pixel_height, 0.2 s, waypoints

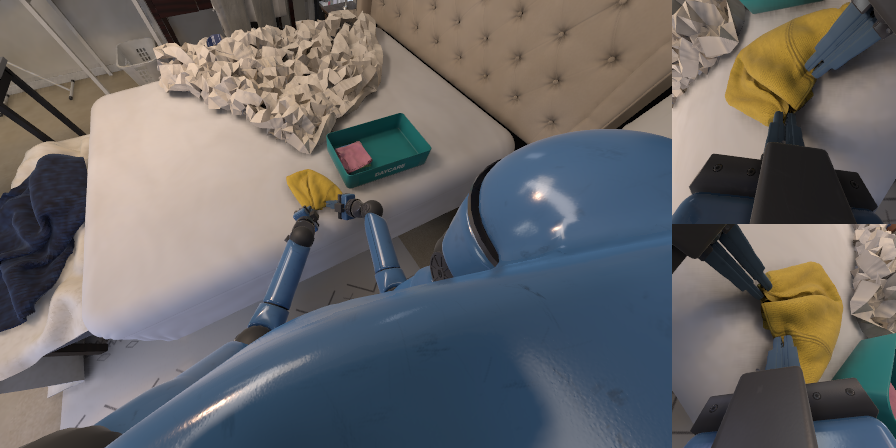R -23 777 514, -65 56 51, -2 -68 73, 2. L -109 773 479, -1 58 82, 53 69 -49, 6. Base. Camera 808, 0 88 47, 100 0 0

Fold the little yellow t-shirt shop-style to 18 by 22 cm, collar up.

R329203031500500500502 L308209035500500500495
